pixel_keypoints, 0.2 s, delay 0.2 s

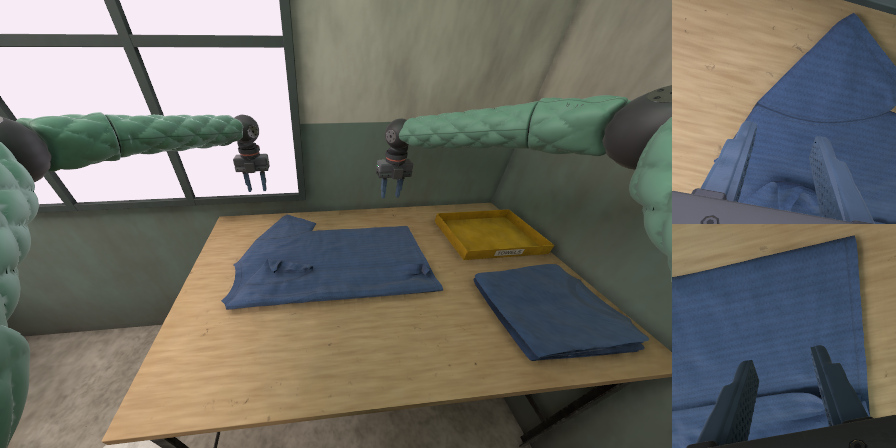R 195 -108 863, 0 81 59, 99 -6 9, 42. L -294 -135 898, 0 81 58, 99 -6 9, 42. Base. Head 8 35. Camera 628, 0 -81 -58

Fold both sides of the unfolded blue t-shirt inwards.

R558406498 L414398498 B506505501
